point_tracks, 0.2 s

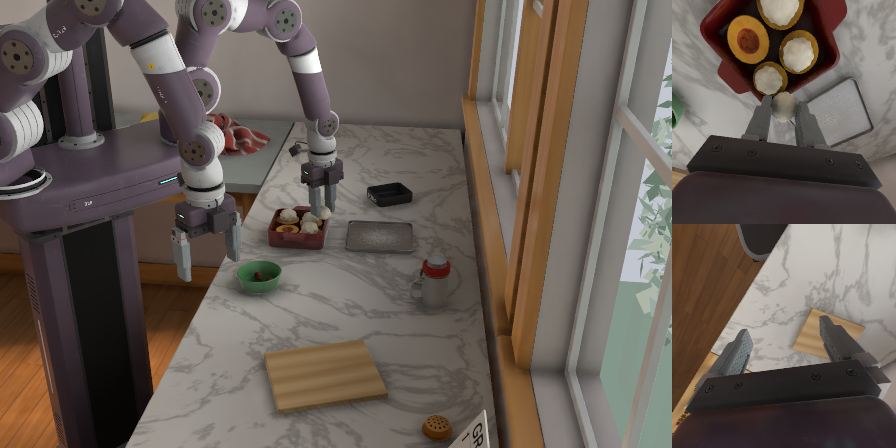R -225 69 1295, -2 90 44, 72 -29 63, 94. L -33 -39 1797, 0 90 44, 78 -28 56, 35. Base. Camera 854, 1 -90 -44
0: (204.1, 200.4, 1.243)
1: (181.0, 272.7, 1.260)
2: (234.3, 251.7, 1.331)
10: (321.1, 162.0, 1.743)
11: (330.4, 204.3, 1.812)
12: (312.9, 210.3, 1.781)
base: (0.000, 0.000, 0.000)

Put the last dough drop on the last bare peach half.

0: (204.0, 200.3, 1.243)
1: (180.9, 272.6, 1.260)
2: (234.2, 251.6, 1.331)
10: (299.8, 162.6, 1.749)
11: (309.4, 204.9, 1.818)
12: (291.8, 210.7, 1.788)
